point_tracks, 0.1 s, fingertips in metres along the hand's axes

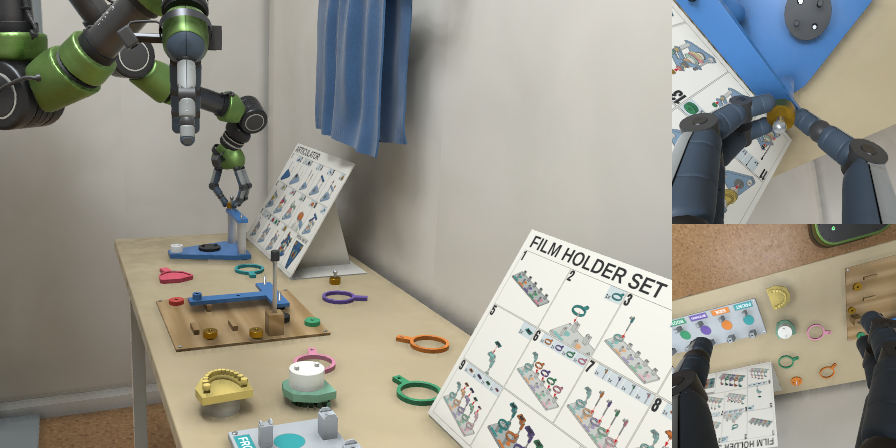R -198 -127 960, -3 97 22, -21 -22 95, 126, tips 0 -75 146, 12 74 147, -12 74 147. L -275 -59 1897, 3 98 19, -94 -3 35, 15, tips 0 16 144, 12 -16 145, -12 -17 145. Base. Camera 481, 3 -98 -22
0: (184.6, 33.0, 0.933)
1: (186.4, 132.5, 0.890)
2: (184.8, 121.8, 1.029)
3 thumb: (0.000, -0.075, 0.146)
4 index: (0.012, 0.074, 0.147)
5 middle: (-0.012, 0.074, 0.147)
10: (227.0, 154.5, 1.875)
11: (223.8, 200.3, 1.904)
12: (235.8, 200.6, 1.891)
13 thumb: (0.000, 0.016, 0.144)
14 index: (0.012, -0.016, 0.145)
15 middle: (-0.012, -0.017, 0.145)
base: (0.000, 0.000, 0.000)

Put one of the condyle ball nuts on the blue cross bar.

0: (184.8, 33.0, 0.934)
1: (186.8, 132.5, 0.891)
2: (185.1, 121.7, 1.030)
10: (228.6, 154.9, 1.881)
11: (228.2, 200.4, 1.909)
12: (232.0, 201.3, 1.893)
13 thumb: (0.000, -0.002, 0.136)
14 index: (0.012, 0.001, 0.138)
15 middle: (-0.012, 0.001, 0.138)
